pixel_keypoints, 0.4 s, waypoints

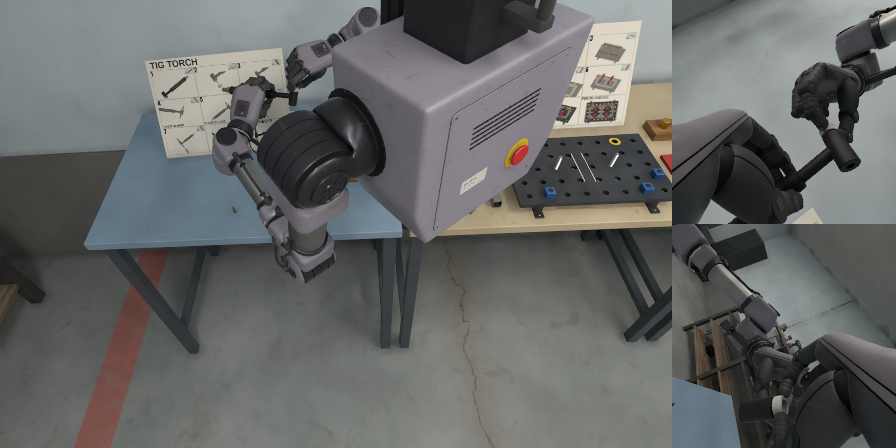R -112 -343 1104, -67 48 56, -51 25 -82, 7, tips 16 30 109, 22 59 110, 5 44 66, -12 41 59, -28 39 53. L -173 -336 1124, 26 -48 84, -11 85 52, 14, tips 16 -30 124, 22 -60 125, 5 -59 125, -12 -58 121, -30 -55 109. Base. Camera 1803, -7 -63 -78

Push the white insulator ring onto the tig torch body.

R485248498457298498453298504t501504499i500497499m500500500r500501499l500500500 L413321500432310496433299503t504461481i498523490m500511495r500505498l500500500 B500500500
